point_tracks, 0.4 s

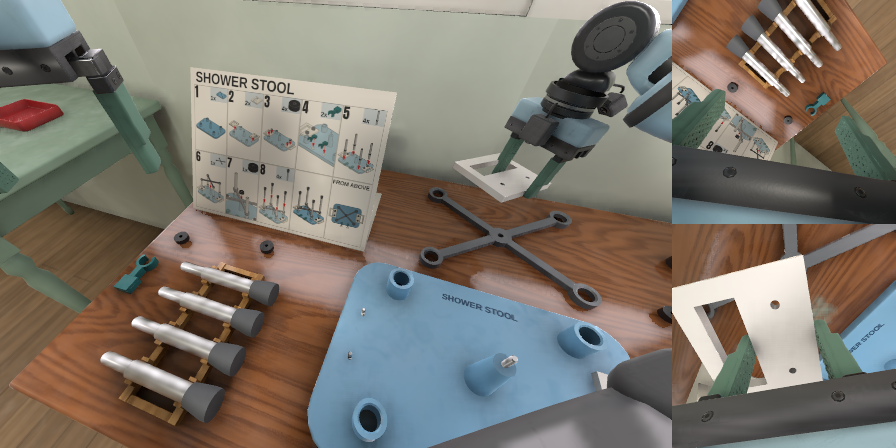R 317 -78 465, -11 71 69, 43 66 -61, 57. L -234 -52 235, 0 67 74, -97 18 -16, 110. Base. Camera 445, 0 -67 -74
0: (562.2, 110.4, 0.382)
1: (496.6, 167.3, 0.489)
2: (533.8, 191.6, 0.441)
10: (-84.2, -14.4, 0.147)
11: (-12.2, 175.9, 0.225)
12: (152.1, 155.4, 0.246)
base: (0.000, 0.000, 0.000)

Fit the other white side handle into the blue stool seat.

0: (554.7, 105.1, 0.378)
1: (491.3, 166.1, 0.479)
2: (526.6, 185.9, 0.441)
10: (-85.2, -15.0, 0.146)
11: (-12.5, 175.9, 0.225)
12: (152.1, 155.3, 0.245)
